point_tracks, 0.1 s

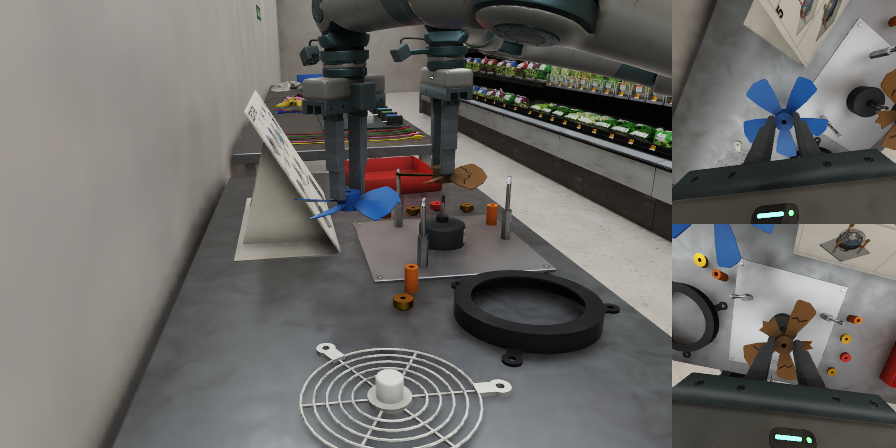R 191 -106 978, 3 95 32, -17 -31 94, 35. L 18 -54 835, 3 95 32, 69 -25 68, 33. Camera 1189, -3 -95 -32
0: (443.7, 94.9, 0.940)
1: (447.3, 166.8, 0.953)
2: (436.6, 160.4, 1.004)
10: (344.6, 107.9, 0.797)
11: (358.1, 184.2, 0.853)
12: (334.8, 191.3, 0.817)

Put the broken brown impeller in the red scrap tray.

0: (437.9, 81.9, 0.971)
1: (437.7, 149.9, 1.000)
2: (434.9, 147.9, 1.019)
10: (354.5, 99.6, 0.805)
11: (365.0, 176.4, 0.858)
12: (346.7, 181.8, 0.829)
